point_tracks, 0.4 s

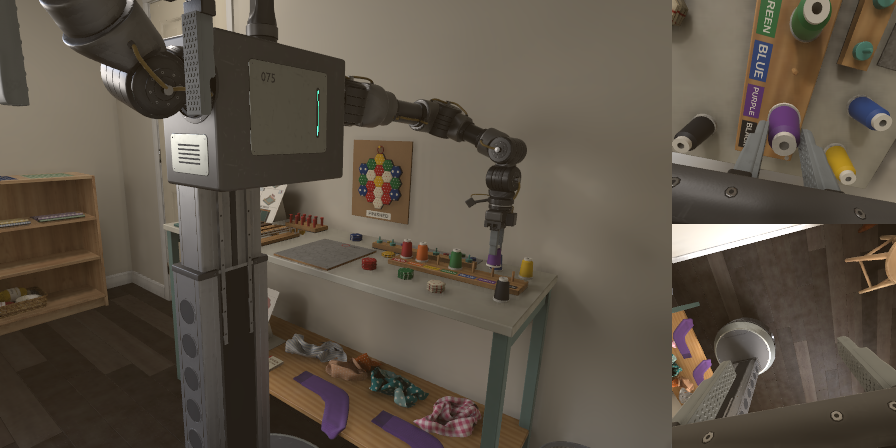R -147 -89 277, -2 98 22, -62 16 -77, 110. L 469 74 1194, -2 98 22, 62 -16 77, 33. Base. Camera 1226, 2 -98 -22
0: (100.9, -111.2, 0.251)
1: (202.5, 99.2, 0.327)
2: (0.2, 81.8, 0.227)
10: (499.0, 208.1, 1.168)
11: (497.4, 246.4, 1.215)
12: (491.7, 250.2, 1.174)
base: (0.000, 0.000, 0.000)

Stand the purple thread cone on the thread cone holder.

0: (101.1, -111.2, 0.251)
1: (202.7, 99.3, 0.327)
2: (0.3, 82.1, 0.227)
10: (497.5, 219.6, 1.176)
11: (495.6, 257.4, 1.220)
12: (490.5, 261.1, 1.184)
